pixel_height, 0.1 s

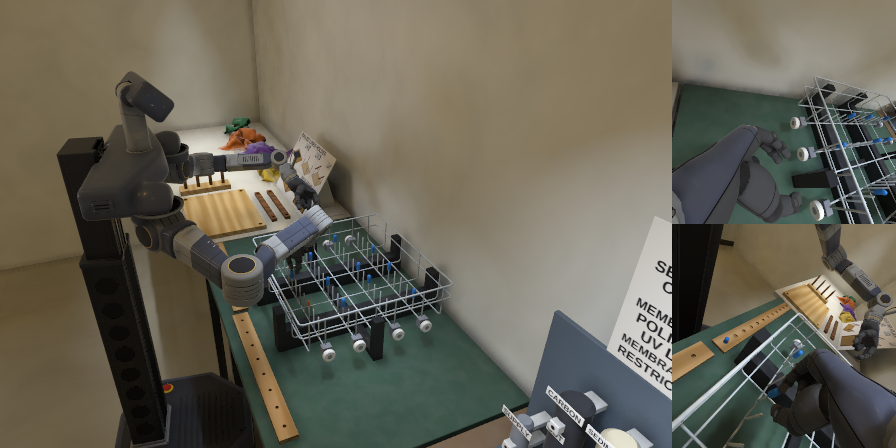R -125 817 1224, 0 100 0, -56 0 83, 8, tips 15 31 124, 16 63 125, 6 44 65, -10 42 58, -22 41 54. L -106 815 1620, 4 47 -88, -86 -43 -27, 46, tips 14 -16 124, 23 -77 125, 6 -78 125, -10 -40 66, -22 -39 59. Base. Camera 986, 0 48 88, 100 0 0

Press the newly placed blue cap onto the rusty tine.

R293269163499500500501t500500500i500500500m500499507r500497504l501498504 L306208172500500500499t500500500i500500500m500500500r500500500l500500500
